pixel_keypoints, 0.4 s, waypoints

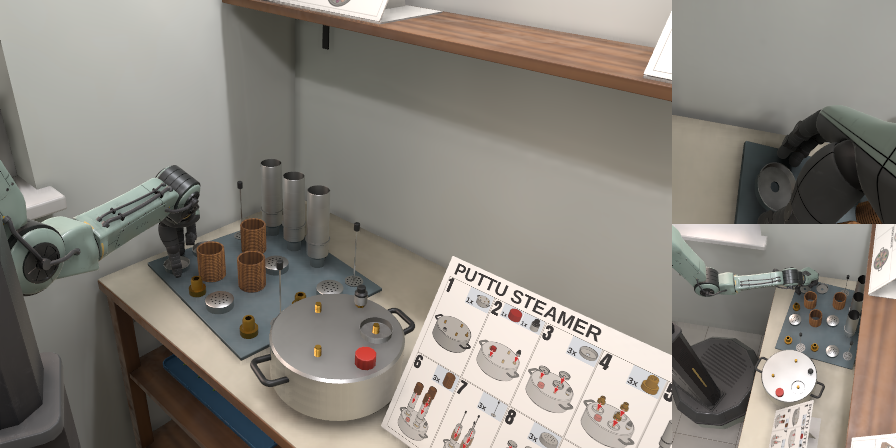R -358 78 1306, -3 87 48, -26 -48 84, 69, tips 19 12 149, 30 100 150, 8 100 150, -13 49 80. Base. Camera 752, 3 -87 -49

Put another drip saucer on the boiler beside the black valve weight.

R335485502341570505340541500t501500500i500500500m500500500r500500500 B500500500
